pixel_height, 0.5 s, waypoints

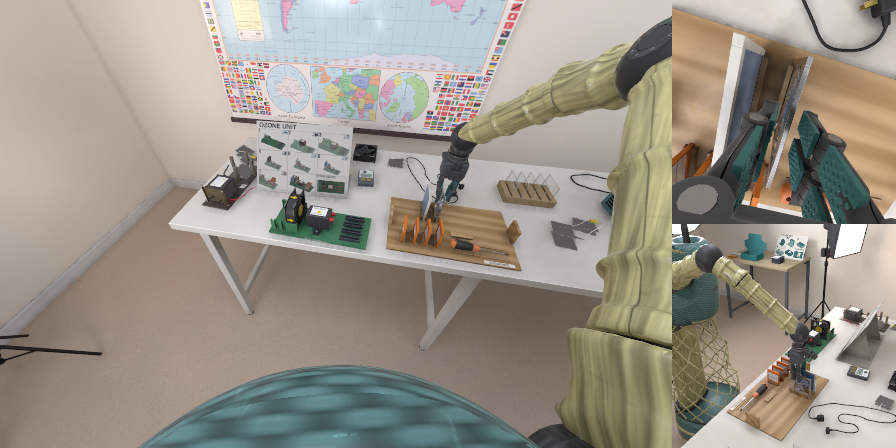R 411 606 752, 1 100 0, 98 0 -22, 23. Camera 730, 0 72 70, 100 0 0

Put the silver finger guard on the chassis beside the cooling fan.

R442194118500500500500
